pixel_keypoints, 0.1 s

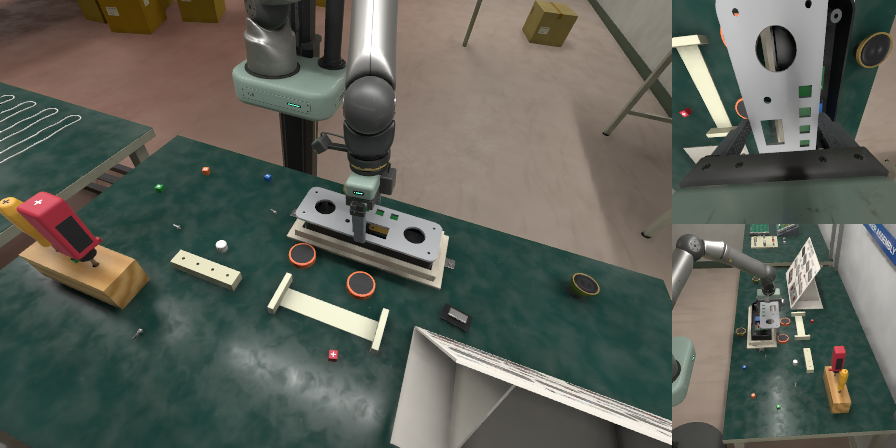R 63 -14 600, 7 69 72, 35 -69 63, 97. Base. Camera 550, 6 -65 -76

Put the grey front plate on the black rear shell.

R538400551530502553544449537 B500500500
